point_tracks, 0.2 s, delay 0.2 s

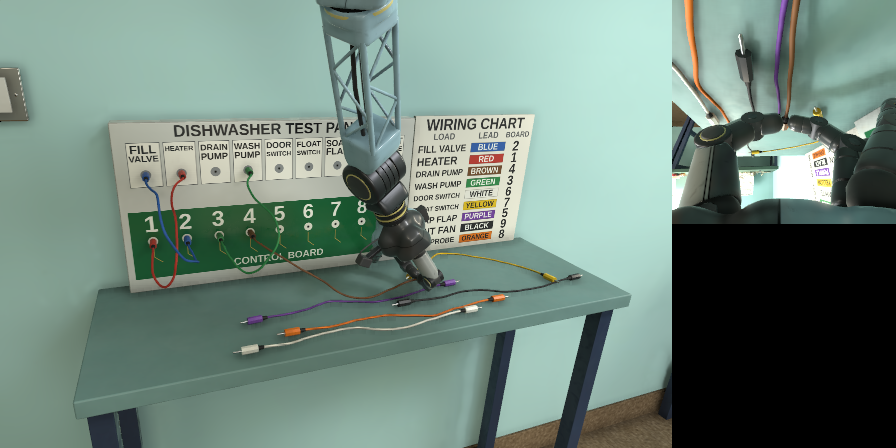R 172 112 950, 39 72 58, -48 -38 79, 5, tips 0 -13 158, 30 123 158, 0 15 160, -30 122 159. Camera 450, 3 -94 -34
0: (401.3, 236.6, 0.881)
1: (423.0, 280.9, 0.940)
2: (415.3, 275.0, 0.960)
3: (0.000, -0.013, 0.158)
4: (0.030, 0.123, 0.158)
5: (0.000, 0.015, 0.160)
6: (-0.030, 0.122, 0.159)

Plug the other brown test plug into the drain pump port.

0: (402.0, 225.2, 0.874)
1: (423.2, 270.0, 0.935)
2: (417.0, 265.6, 0.951)
3: (0.000, -0.009, 0.154)
4: (0.030, 0.110, 0.168)
5: (0.000, 0.005, 0.155)
6: (-0.030, 0.110, 0.168)
